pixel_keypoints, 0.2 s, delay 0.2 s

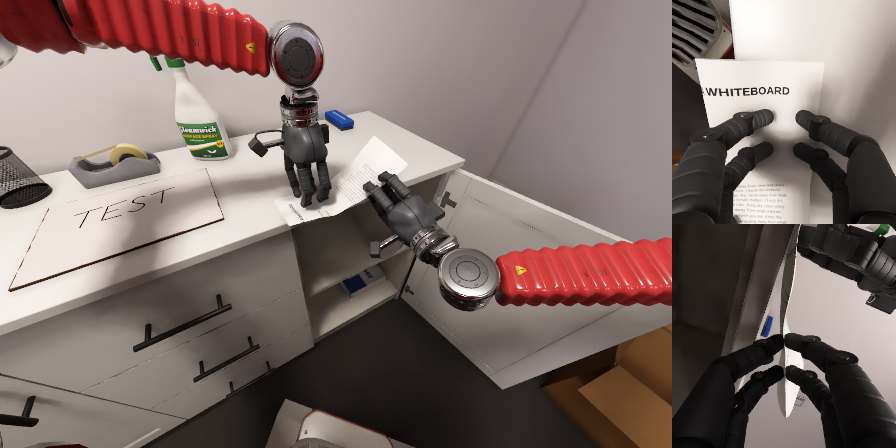R 84 -76 461, -41 -66 63, -35 -53 -77, 0, tips 18 -6 148, 18 7 148, -18 7 148, -18 -7 148. L -58 -63 473, 0 72 70, -48 -61 63, 20, tips 18 18 146, 18 -18 146, -18 -18 146, -18 18 146. Head 16 44. Camera 1119, 0 -72 -70

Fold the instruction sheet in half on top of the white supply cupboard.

R573491451537436459531426448t501533478i500455464m500456464r500545465 L466372504467447507477464499t500500500i500500500m500500500r500500500
